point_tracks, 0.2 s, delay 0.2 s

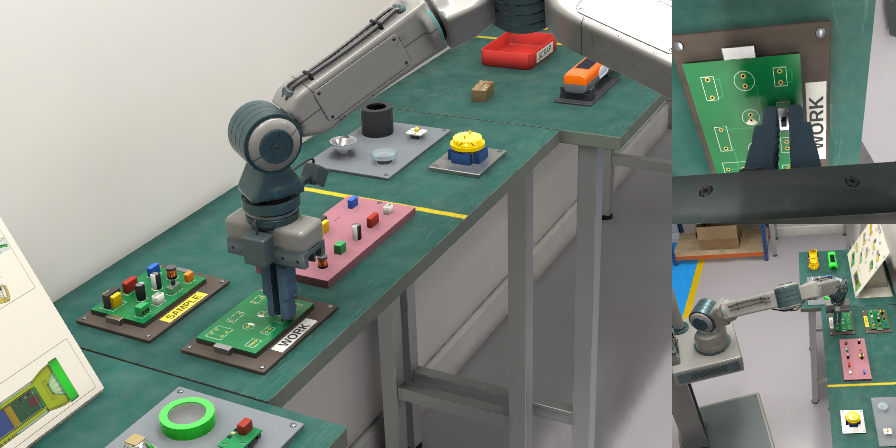R -67 101 1374, 7 90 43, 86 17 -49, 8. Camera 700, -7 -90 -42
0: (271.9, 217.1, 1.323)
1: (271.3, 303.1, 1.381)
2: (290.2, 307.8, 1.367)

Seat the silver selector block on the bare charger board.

0: (272.0, 217.7, 1.323)
1: (266.4, 302.5, 1.385)
2: (295.4, 309.7, 1.364)
